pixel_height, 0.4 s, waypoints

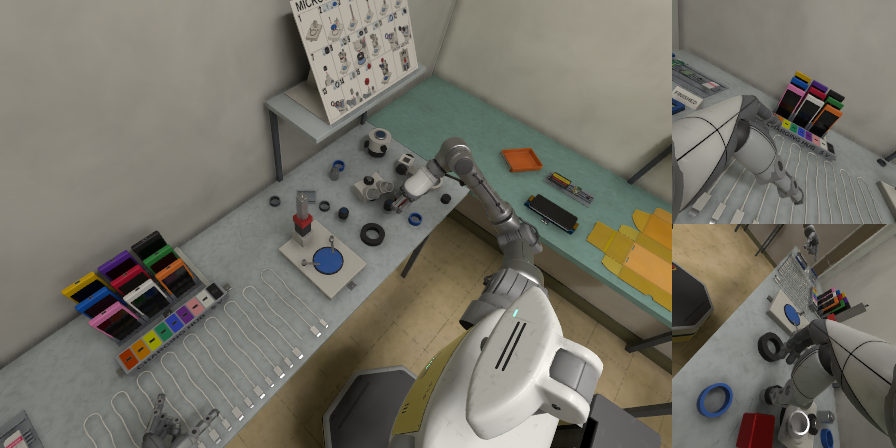R 288 887 680, -19 97 18, -76 -3 -65, 49, tips 13 18 134, 26 83 135, 7 83 135, -11 44 71. L -266 846 76, 17 50 85, 98 0 -20, 73, tips 9 10 133, 17 -111 135, 7 -47 80, -11 -44 71. Base. Camera 995, 6 83 55, 100 -7 0

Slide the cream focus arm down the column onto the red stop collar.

R403203107500500500499t500500500m500500500r500500500 L186405150500500500501t500500500i500498500m500500500r500500500 B463386554
